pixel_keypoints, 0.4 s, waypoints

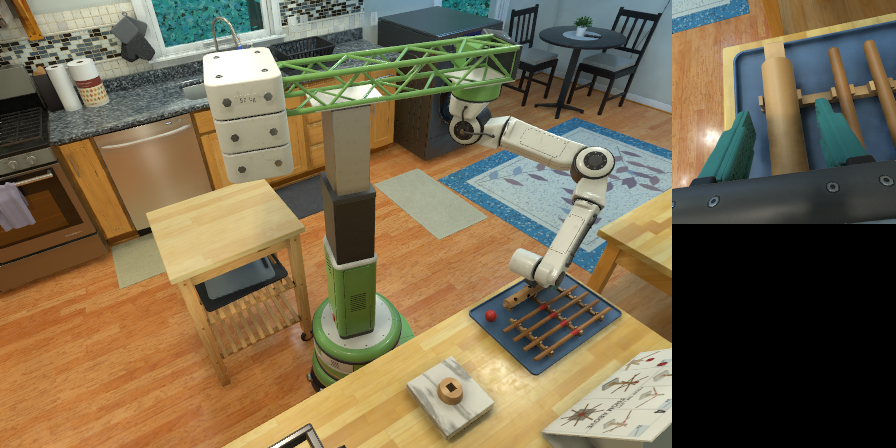R 692 182 1326, 64 30 71, 51 53 -68, 58. Base. Camera 1053, -5 -77 -63

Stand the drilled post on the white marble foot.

R696571503703577492712588513
